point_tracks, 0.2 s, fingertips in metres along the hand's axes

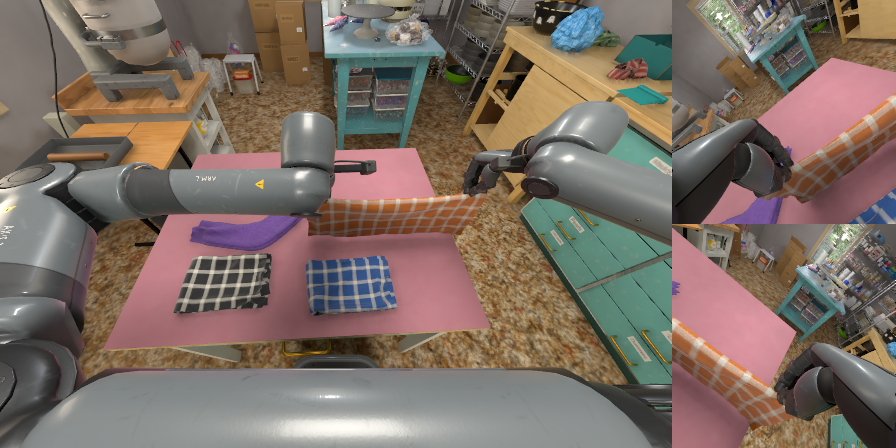R 324 -75 529, 2 65 76, -5 -76 65, 0, tips 17 48 120, 24 57 124, 6 56 124, -13 52 121. L -27 -61 521, 0 65 76, 5 76 -65, 0, tips 16 -47 121, 24 -57 125, 6 -57 124, -13 -52 121. Base. Head 0 54. Camera 695, 0 -58 -81
0: (499.5, 144.8, 0.438)
1: (474.0, 194.1, 0.523)
2: (470.2, 188.5, 0.536)
3 thumb: (0.017, 0.048, 0.120)
4 index: (0.024, 0.057, 0.124)
5 middle: (0.006, 0.056, 0.124)
6 ring: (-0.013, 0.052, 0.121)
10: (321.2, 150.7, 0.429)
11: (323.5, 199.9, 0.514)
12: (323.4, 194.0, 0.527)
13 thumb: (0.016, -0.047, 0.121)
14 index: (0.024, -0.057, 0.125)
15 middle: (0.006, -0.057, 0.124)
16 ring: (-0.013, -0.052, 0.121)
base: (0.000, 0.000, 0.000)
head: (-0.001, 0.949)

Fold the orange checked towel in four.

0: (499.3, 144.6, 0.438)
1: (473.9, 194.0, 0.523)
2: (470.0, 188.3, 0.536)
3 thumb: (0.021, 0.070, 0.108)
4 index: (0.023, 0.039, 0.116)
5 middle: (0.006, 0.048, 0.120)
10: (321.3, 150.5, 0.429)
11: (323.5, 199.8, 0.514)
12: (323.4, 193.9, 0.527)
13 thumb: (0.021, -0.071, 0.107)
14 index: (0.022, -0.038, 0.116)
15 middle: (0.006, -0.049, 0.120)
base: (0.000, 0.000, -0.001)
head: (-0.001, 0.946)
